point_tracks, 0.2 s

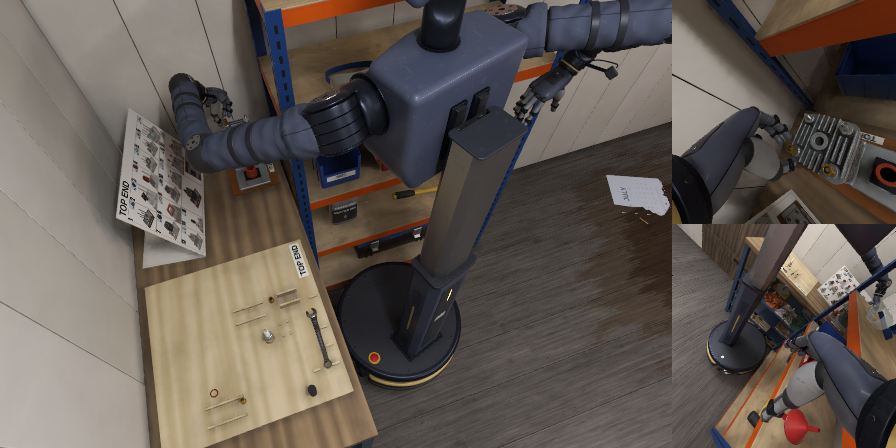R 601 -322 1260, 3 56 83, -88 41 -24, 96, tips 15 -12 123, 21 106 124, 4 106 125, -13 107 122, -28 104 102. L -362 -341 1365, 3 56 83, -31 79 -52, 28, tips 15 -25 125, 24 -68 125, 6 -69 125, -10 -40 66, -21 -40 58. Base. Camera 1135, -4 -55 -83
0: (553.7, 80.4, 1.160)
1: (552.7, 107.4, 1.273)
2: (522.6, 121.1, 1.246)
3: (0.015, -0.012, 0.123)
4: (0.021, 0.106, 0.124)
5: (0.004, 0.106, 0.125)
6: (-0.013, 0.107, 0.122)
7: (-0.028, 0.104, 0.102)
10: (212.2, 86.0, 1.265)
11: (218.7, 121.9, 1.352)
12: (225.5, 111.9, 1.377)
13: (0.015, -0.025, 0.125)
14: (0.024, -0.068, 0.125)
15: (0.006, -0.069, 0.125)
16: (-0.010, -0.040, 0.066)
17: (-0.021, -0.040, 0.058)
base: (0.000, 0.000, 0.000)

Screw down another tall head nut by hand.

0: (554.0, 80.5, 1.160)
1: (552.9, 107.5, 1.273)
2: (522.8, 121.2, 1.246)
10: (212.6, 85.8, 1.264)
11: (221.8, 121.9, 1.351)
12: (223.7, 111.3, 1.378)
14: (0.024, -0.069, 0.126)
17: (-0.021, -0.040, 0.059)
